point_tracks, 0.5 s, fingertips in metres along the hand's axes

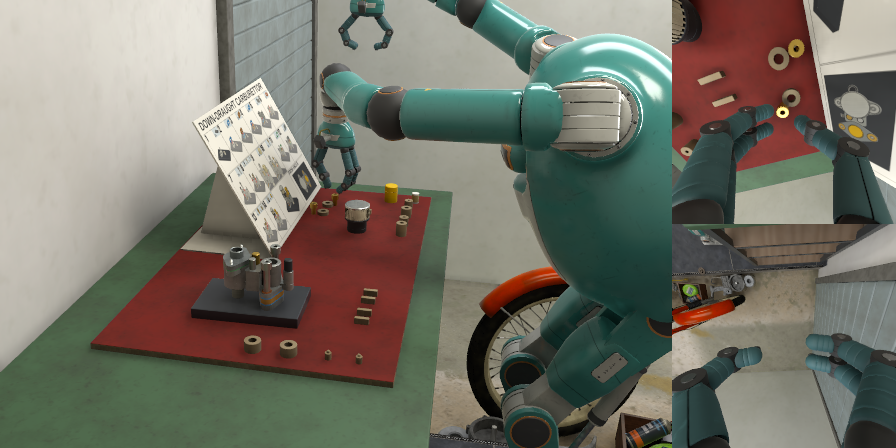R 78 -460 1902, -3 92 39, -98 -9 15, 42, tips 0 -30 129, 12 29 130, -12 29 130. L -2 -91 1628, -2 92 40, -84 -22 49, 22, tips 0 20 145, 12 -19 147, -12 -19 147. Base. Camera 610, 2 -92 -39
0: (366.4, 1.5, 1.855)
1: (376.2, 49.4, 1.897)
2: (352.8, 48.1, 1.906)
3 thumb: (0.000, -0.030, 0.129)
4 index: (0.012, 0.029, 0.130)
5 middle: (-0.012, 0.029, 0.130)
10: (335.0, 131.1, 1.580)
11: (326.4, 180.8, 1.638)
12: (342.1, 184.5, 1.617)
13 thumb: (0.000, 0.020, 0.145)
14 index: (0.012, -0.019, 0.147)
15 middle: (-0.012, -0.019, 0.147)
base: (0.000, 0.000, 0.000)

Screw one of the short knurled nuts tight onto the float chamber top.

0: (366.5, 1.5, 1.855)
1: (376.2, 49.4, 1.897)
2: (352.9, 48.1, 1.906)
10: (333.7, 141.0, 1.589)
11: (324.7, 190.2, 1.646)
12: (340.3, 194.0, 1.625)
